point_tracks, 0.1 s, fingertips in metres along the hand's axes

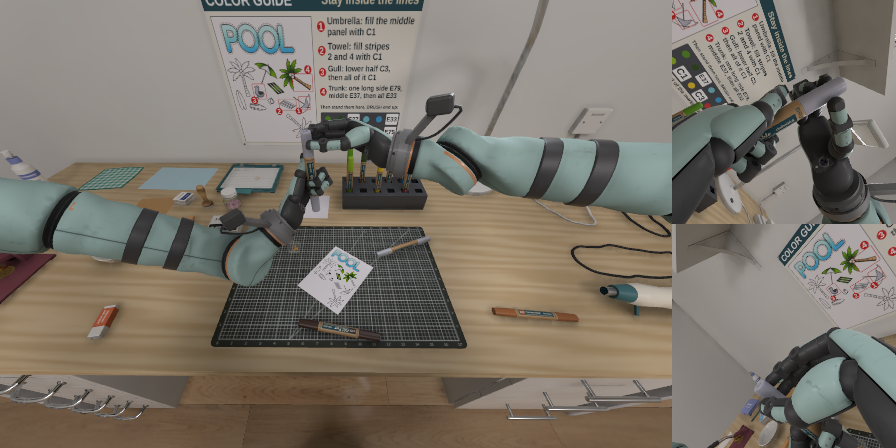R -35 -120 322, -95 21 -22, -30 -66 69, 10, tips 13 26 105, 20 48 106, 5 49 106. L 7 -77 351, 90 -28 -33, 0 76 -65, 0, tips 54 -81 66, 20 -38 49, 4 -38 45. Base. Head 0 23. Camera 431, 0 -72 -69
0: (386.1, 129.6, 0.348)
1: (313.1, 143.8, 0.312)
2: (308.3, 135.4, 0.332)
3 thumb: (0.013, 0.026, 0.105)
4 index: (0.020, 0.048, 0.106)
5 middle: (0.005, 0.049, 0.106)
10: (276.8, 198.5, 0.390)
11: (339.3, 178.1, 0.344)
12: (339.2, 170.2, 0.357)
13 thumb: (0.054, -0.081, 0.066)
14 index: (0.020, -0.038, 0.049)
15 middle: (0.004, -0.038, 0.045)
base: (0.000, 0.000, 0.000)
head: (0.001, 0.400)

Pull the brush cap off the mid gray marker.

0: (386.1, 129.6, 0.348)
1: (312.2, 142.4, 0.315)
2: (309.0, 136.7, 0.329)
3 thumb: (0.013, 0.031, 0.103)
4 index: (0.020, 0.043, 0.105)
5 middle: (0.005, 0.047, 0.104)
10: (276.6, 198.5, 0.390)
11: (339.2, 178.1, 0.344)
12: (339.1, 170.2, 0.357)
13 thumb: (0.054, -0.080, 0.067)
14 index: (0.019, -0.042, 0.047)
15 middle: (0.004, -0.042, 0.043)
